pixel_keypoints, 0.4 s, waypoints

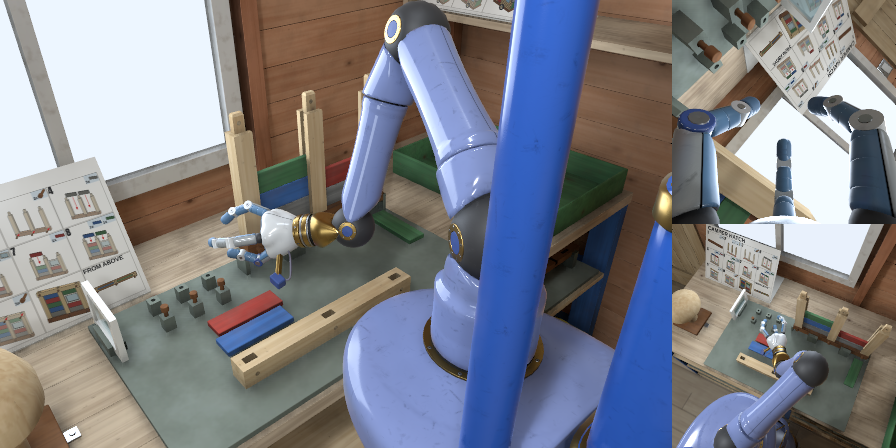R -205 26 1054, -94 9 34, -29 -77 -58, 56, tips 0 -37 147, 31 18 147, -31 18 147. Base. Camera 1519, -3 -85 -53

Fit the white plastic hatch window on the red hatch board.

R417495510374560489348519481t500500500i500500500m500500500 B500500500
